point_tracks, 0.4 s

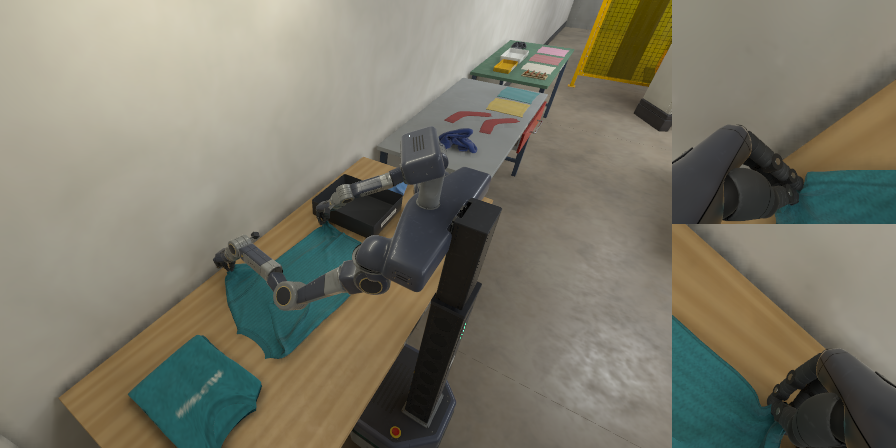R -55 -9 1780, 4 74 67, -82 -36 44, 0, tips 20 52 120, 26 59 127, 5 39 118, -10 43 56, -22 41 51. L -439 183 1553, -2 76 65, 82 39 -42, 0, tips 15 -43 125, 27 -50 126, 6 -51 126, -11 -43 56, -22 -42 51. Base. Camera 1987, 0 -77 -64
0: (322.0, 201.6, 1.699)
1: (325.2, 221.9, 1.775)
2: (321.8, 220.4, 1.784)
3: (0.020, 0.052, 0.120)
4: (0.026, 0.059, 0.127)
5: (0.005, 0.039, 0.118)
6: (-0.010, 0.043, 0.056)
7: (-0.022, 0.041, 0.051)
10: (224.7, 246.4, 1.474)
11: (231.3, 268.1, 1.548)
12: (227.9, 266.0, 1.557)
13: (0.015, -0.043, 0.125)
14: (0.027, -0.050, 0.126)
15: (0.006, -0.051, 0.126)
16: (-0.011, -0.043, 0.056)
17: (-0.022, -0.042, 0.051)
base: (0.000, 0.000, 0.000)

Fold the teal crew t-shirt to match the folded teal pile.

0: (322.9, 200.8, 1.696)
1: (325.2, 221.2, 1.772)
2: (321.8, 219.6, 1.781)
3: (0.021, 0.078, 0.103)
4: (0.018, 0.033, 0.116)
5: (0.005, 0.037, 0.116)
6: (-0.011, 0.043, 0.056)
7: (-0.021, 0.041, 0.051)
10: (225.6, 242.7, 1.451)
11: (231.7, 264.8, 1.526)
12: (228.4, 262.5, 1.534)
13: (0.021, -0.086, 0.101)
14: (0.016, -0.029, 0.115)
15: (0.004, -0.030, 0.113)
16: (-0.011, -0.043, 0.055)
